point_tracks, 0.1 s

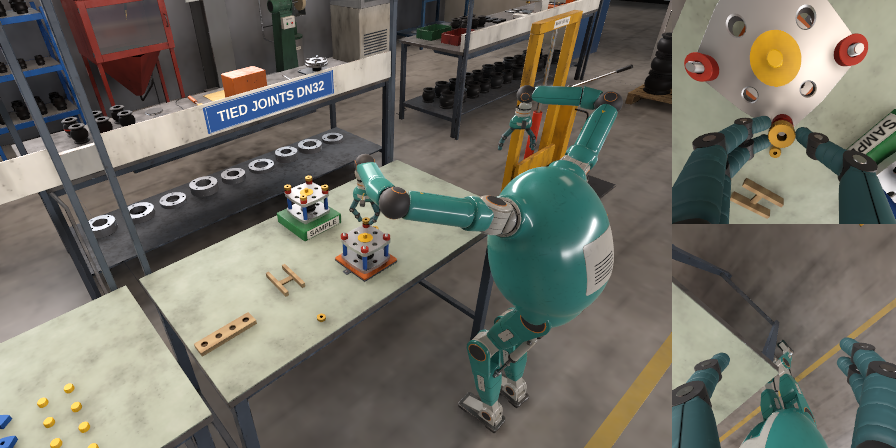R 793 -340 1984, 5 82 57, 100 -3 -6, 121, tips 0 -70 145, 12 68 146, -12 68 147. L 112 -19 1714, 5 81 58, -97 -10 22, 26, tips 0 21 144, 12 -22 146, -12 -22 146. Base. Camera 1111, -5 -82 -57
0: (520.2, 119.7, 1.915)
1: (499.0, 146.2, 1.988)
2: (531.7, 145.1, 1.980)
3: (0.000, -0.070, 0.145)
4: (0.012, 0.068, 0.146)
5: (-0.012, 0.068, 0.147)
10: (364.2, 191.0, 1.645)
11: (358.6, 217.5, 1.719)
12: (370.4, 218.6, 1.709)
13: (0.000, 0.021, 0.144)
14: (0.012, -0.022, 0.146)
15: (-0.012, -0.022, 0.146)
base: (0.000, 0.000, 0.000)

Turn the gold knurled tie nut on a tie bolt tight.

0: (520.2, 119.7, 1.916)
1: (499.0, 146.2, 1.988)
2: (531.6, 145.1, 1.980)
3: (0.000, -0.069, 0.145)
4: (0.012, 0.068, 0.147)
10: (364.1, 191.2, 1.644)
11: (358.9, 219.5, 1.709)
12: (370.3, 217.2, 1.718)
13: (0.000, 0.022, 0.144)
15: (-0.012, -0.021, 0.146)
